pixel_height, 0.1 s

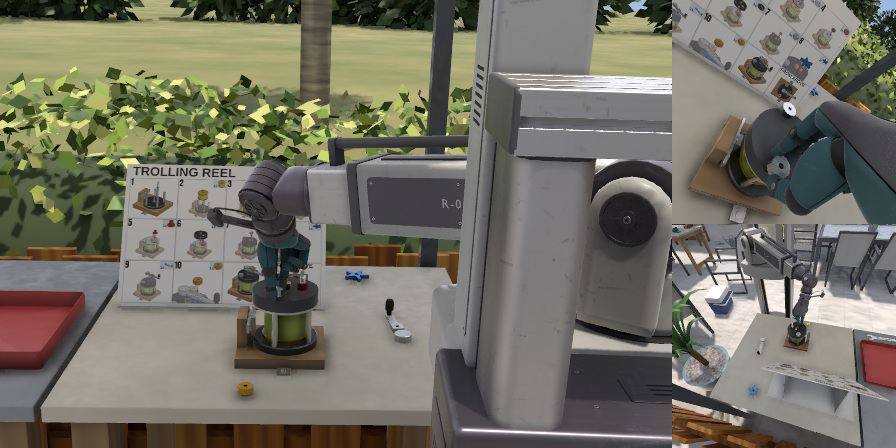R -89 481 1206, 0 100 0, 17 0 98, 17, tips 14 30 121, 23 62 123, 6 62 122, -8 28 66, -17 31 56. Base. Camera 621, 1 29 96, 100 -3 0

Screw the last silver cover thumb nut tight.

R273287140500554500485t504510497i499495499m500494498r500500498l500500500 B500500500
